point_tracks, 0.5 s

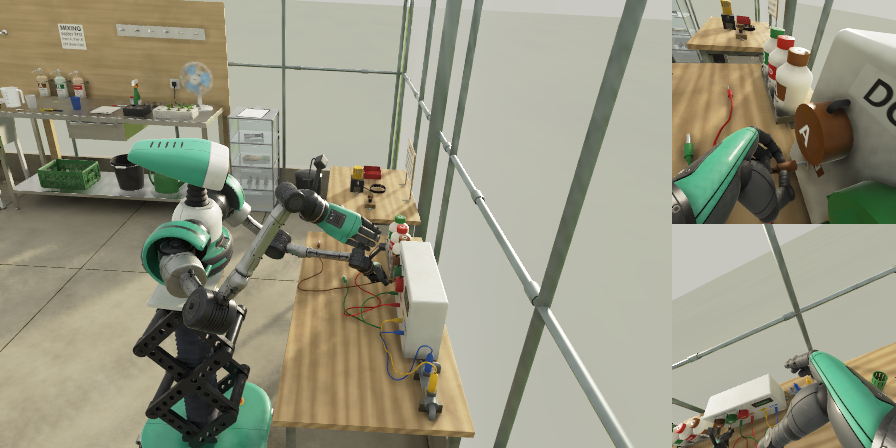R 50 1 1163, 27 17 95, 87 39 -31, 96, tips 15 -12 123, 21 106 124, 4 106 125, -13 107 122, -28 104 102. L 208 238 1853, 61 77 22, -2 28 -96, 1, tips 17 -36 106, 18 -60 109, 7 -46 62, -11 -44 55, -23 -42 50. Base. Camera 1111, 5 -89 -45
0: (342.8, 214.7, 1.049)
1: (334.9, 214.6, 1.181)
2: (375.7, 232.7, 1.145)
3: (0.015, -0.012, 0.123)
4: (0.021, 0.106, 0.124)
5: (0.004, 0.106, 0.125)
6: (-0.013, 0.107, 0.122)
7: (-0.028, 0.104, 0.102)
10: (369.5, 260.2, 1.827)
11: (387.6, 283.8, 1.842)
12: (387.1, 281.7, 1.863)
13: (0.017, -0.036, 0.106)
14: (0.018, -0.060, 0.109)
15: (0.007, -0.046, 0.062)
16: (-0.011, -0.044, 0.055)
17: (-0.023, -0.042, 0.050)
base: (0.000, 0.000, 0.000)

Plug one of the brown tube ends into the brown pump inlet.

0: (343.5, 215.3, 1.049)
1: (335.5, 215.0, 1.181)
2: (376.3, 233.2, 1.145)
10: (373.4, 260.9, 1.825)
11: (392.1, 284.1, 1.840)
12: (391.6, 282.1, 1.859)
13: (0.022, -0.066, 0.082)
14: (0.026, -0.029, 0.082)
15: (0.007, -0.045, 0.063)
16: (-0.011, -0.043, 0.056)
17: (-0.022, -0.042, 0.050)
